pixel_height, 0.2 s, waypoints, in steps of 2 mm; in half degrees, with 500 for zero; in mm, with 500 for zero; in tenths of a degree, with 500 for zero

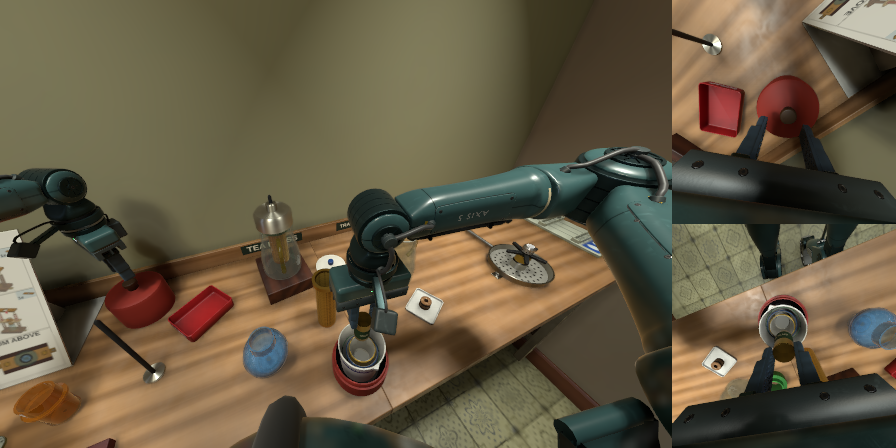R 48 363 221, 0 100 1, -96 0 -27, 28. L -488 385 350, 1 100 -1, -87 1 49, 46. Base. Camera 1331, 0 59 81, 100 0 0

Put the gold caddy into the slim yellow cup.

R363316484500500500496 L121271470501500501500 B500500500
